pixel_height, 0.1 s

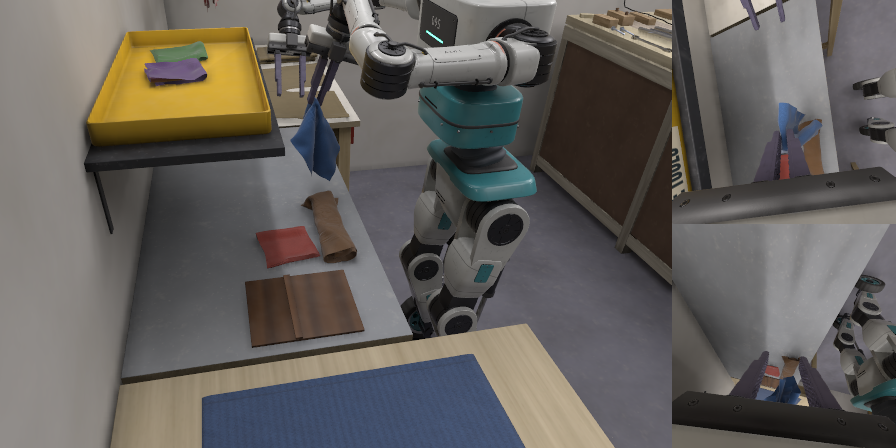R -126 550 1496, 3 78 -62, 97 12 20, 55. L -44 471 1236, -33 94 8, 93 31 20, 12. Base. Camera 756, 1 56 83, 100 -1 0

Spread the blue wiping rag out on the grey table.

R293083235498500501500 L314098285500500500495 B500500500
